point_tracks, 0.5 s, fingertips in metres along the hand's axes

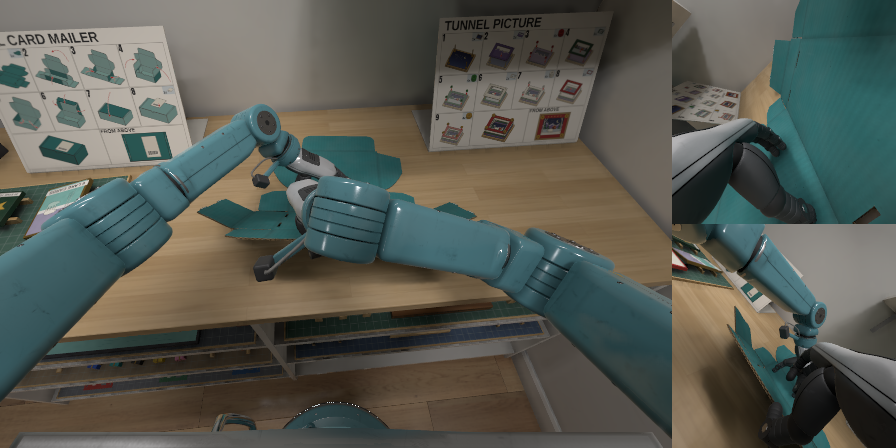R -46 11 481, -3 50 87, -33 -82 46, 24, tips 19 20 106, 17 74 107, 6 44 74. L -36 -60 682, 1 58 82, -99 12 -7, 81, tips 16 2 124, 21 -94 125, 4 -94 125. Base. Head 0 54. Camera 536, 0 -58 -81
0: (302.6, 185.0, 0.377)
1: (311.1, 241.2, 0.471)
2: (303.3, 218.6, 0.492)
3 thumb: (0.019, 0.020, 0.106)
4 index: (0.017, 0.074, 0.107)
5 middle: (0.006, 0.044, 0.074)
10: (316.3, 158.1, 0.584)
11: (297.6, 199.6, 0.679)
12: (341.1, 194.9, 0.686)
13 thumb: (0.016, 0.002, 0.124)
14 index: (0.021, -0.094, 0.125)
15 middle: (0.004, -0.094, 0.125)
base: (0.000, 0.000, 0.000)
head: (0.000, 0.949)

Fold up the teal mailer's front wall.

0: (307.0, 250.9, 0.402)
1: (312.8, 289.8, 0.498)
2: (303.1, 267.0, 0.516)
3 thumb: (0.017, 0.020, 0.106)
4 index: (0.016, 0.074, 0.107)
10: (314.9, 163.5, 0.594)
11: (300.0, 203.5, 0.688)
12: (336.1, 199.8, 0.694)
13 thumb: (0.010, -0.008, 0.125)
15 middle: (0.006, -0.090, 0.125)
